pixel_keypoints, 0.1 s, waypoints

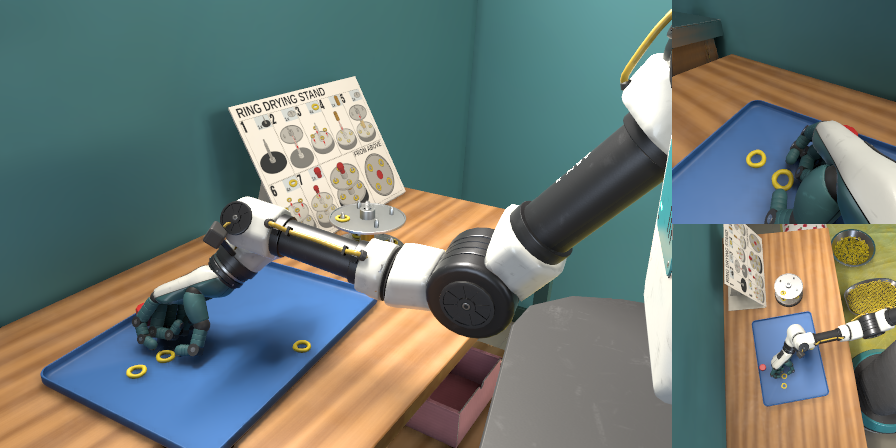R -237 183 828, -19 97 -16, -94 -13 33, 18, tips 17 24 107, 17 70 107, 7 43 74, -10 40 66, -21 39 59. Base. Camera 502, 0 -92 -39

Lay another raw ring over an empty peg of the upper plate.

R349575503343706503317697504t499499500i500501500m500501500r500500500l500500500 B500500500
